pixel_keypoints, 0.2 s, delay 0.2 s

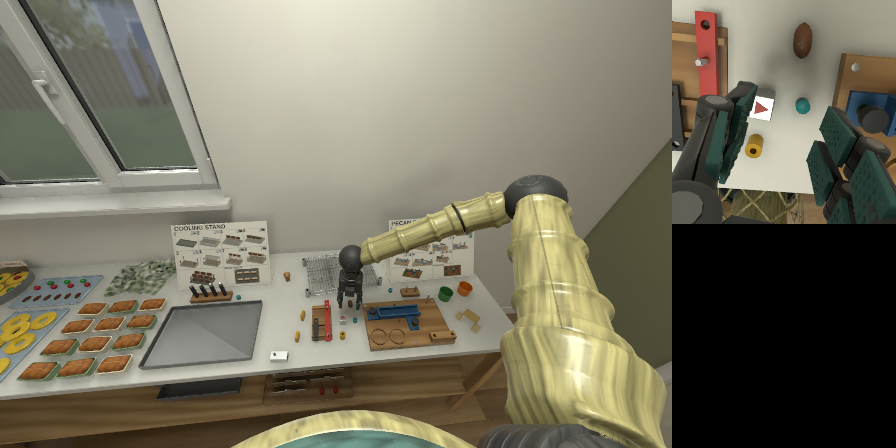R 52 295 858, 0 80 60, 99 7 -10, 52. Base. Camera 868, 0 -80 -60

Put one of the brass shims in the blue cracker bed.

R503583501493616491512612511
